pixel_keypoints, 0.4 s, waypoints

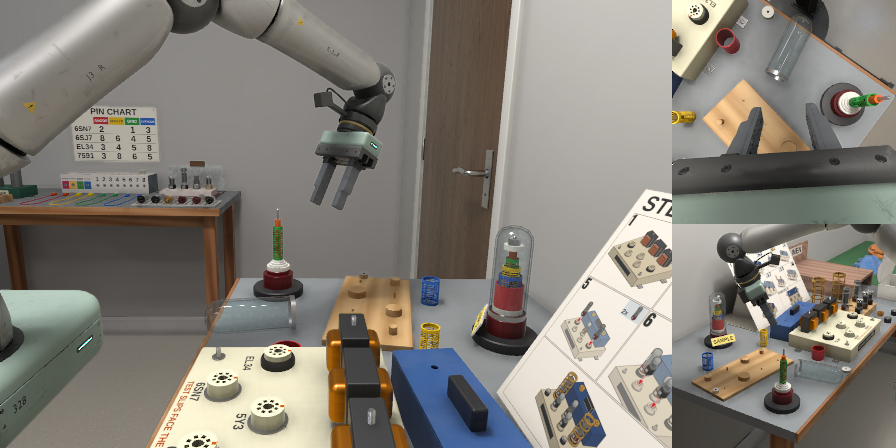R -14 -42 767, -37 92 -12, -68 -17 72, 46. Camera 1125, 2 -98 -21

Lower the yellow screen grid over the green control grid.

R562434390569548380528540356
